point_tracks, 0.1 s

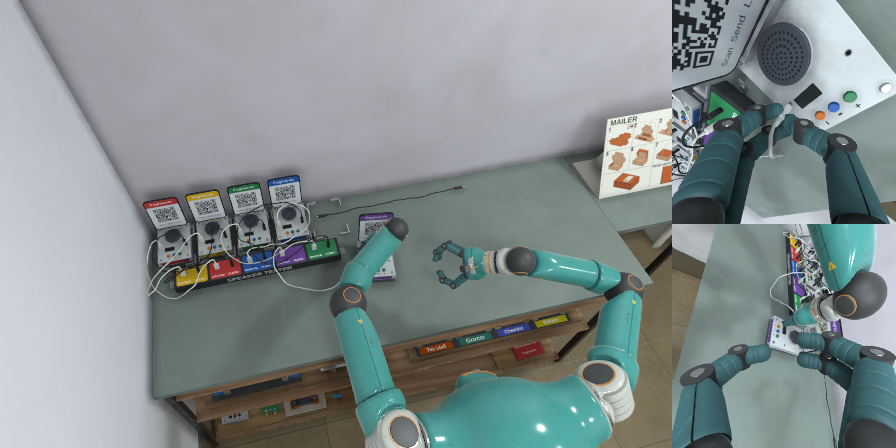R 282 118 1332, -78 10 61, -19 -98 -8, 25, tips 0 -21 130, 12 21 130, -12 21 131. L 98 114 1548, -32 42 85, 63 76 -14, 0, tips 0 6 142, 12 -9 147, -12 3 144. Base. Camera 1388, -1 -59 -80
0: (476.0, 262.4, 1.258)
1: (436.3, 272.4, 1.334)
2: (433.5, 256.9, 1.330)
3: (0.000, -0.021, 0.130)
4: (0.012, 0.021, 0.130)
5: (-0.012, 0.021, 0.131)
10: (379.3, 243.8, 1.445)
11: (366.7, 260.0, 1.546)
12: (362.8, 255.3, 1.549)
13: (0.000, 0.006, 0.142)
14: (0.012, -0.009, 0.147)
15: (-0.012, 0.003, 0.144)
base: (0.000, 0.000, 0.000)

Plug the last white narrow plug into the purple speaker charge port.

0: (475.8, 262.4, 1.259)
1: (436.2, 272.4, 1.334)
2: (433.4, 256.8, 1.331)
4: (0.012, 0.021, 0.131)
10: (378.9, 244.9, 1.449)
11: (366.1, 261.0, 1.550)
12: (362.2, 256.2, 1.552)
13: (0.000, -0.017, 0.128)
14: (0.012, 0.015, 0.134)
15: (-0.012, 0.020, 0.133)
